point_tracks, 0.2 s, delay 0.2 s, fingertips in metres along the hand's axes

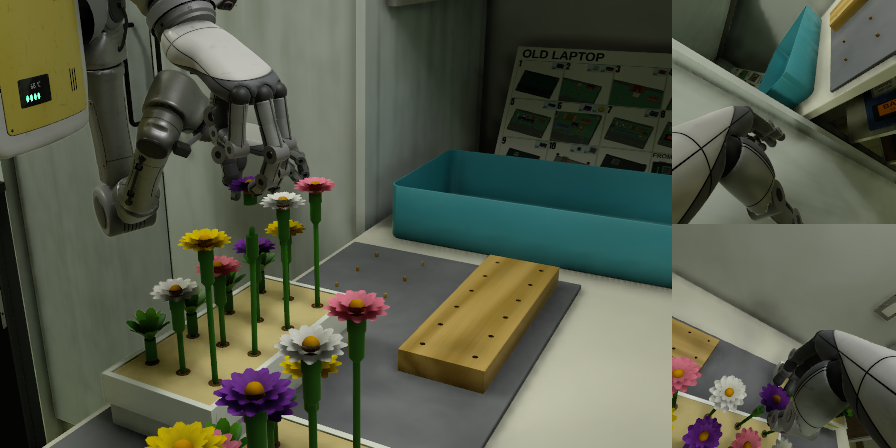R -84 -47 725, 1 94 34, 75 22 -63, 29, tips 14 25 134, 26 72 136, 7 70 135, -11 45 64. L -119 -62 1327, 19 75 63, -97 22 3, 104, tips 9 10 133, 25 -112 135, 6 -113 135, -11 -113 131. Base. Camera 459, -1 -94 -34
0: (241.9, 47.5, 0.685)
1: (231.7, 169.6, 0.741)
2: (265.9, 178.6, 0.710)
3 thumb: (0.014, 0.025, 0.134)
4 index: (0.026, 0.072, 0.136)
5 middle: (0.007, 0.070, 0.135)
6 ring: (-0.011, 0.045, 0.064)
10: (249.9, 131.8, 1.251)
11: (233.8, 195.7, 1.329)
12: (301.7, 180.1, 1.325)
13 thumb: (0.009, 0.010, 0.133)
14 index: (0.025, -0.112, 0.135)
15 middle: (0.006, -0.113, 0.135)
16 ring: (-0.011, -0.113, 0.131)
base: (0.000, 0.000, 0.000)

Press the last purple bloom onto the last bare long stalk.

0: (242.6, 70.8, 0.690)
1: (236.8, 191.7, 0.742)
2: (261.8, 198.9, 0.719)
3 thumb: (0.012, 0.032, 0.133)
4 index: (0.026, 0.069, 0.135)
5 middle: (0.007, 0.067, 0.135)
10: (249.9, 131.8, 1.251)
11: (233.7, 195.7, 1.328)
12: (301.7, 180.2, 1.325)
